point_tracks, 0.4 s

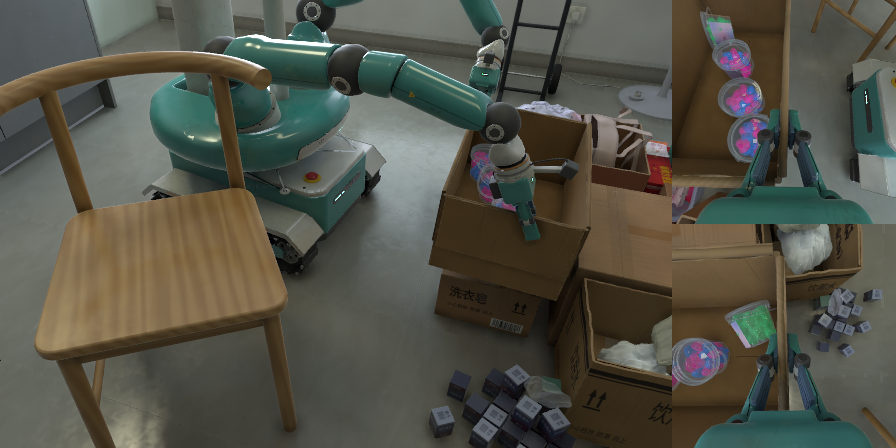R 379 11 1012, 41 80 44, -36 59 -73, 8. L 353 -271 1340, -29 94 -18, -94 -24 26, 8. Camera 1010, 0 -77 -63
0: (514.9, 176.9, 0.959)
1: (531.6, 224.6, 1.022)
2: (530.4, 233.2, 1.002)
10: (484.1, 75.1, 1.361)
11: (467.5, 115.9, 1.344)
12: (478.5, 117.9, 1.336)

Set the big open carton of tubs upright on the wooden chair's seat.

0: (512.1, 170.3, 0.938)
1: (531.0, 220.4, 0.996)
2: (529.8, 226.7, 0.982)
10: (485.5, 68.8, 1.340)
11: (470.0, 110.6, 1.322)
12: (478.1, 112.0, 1.316)
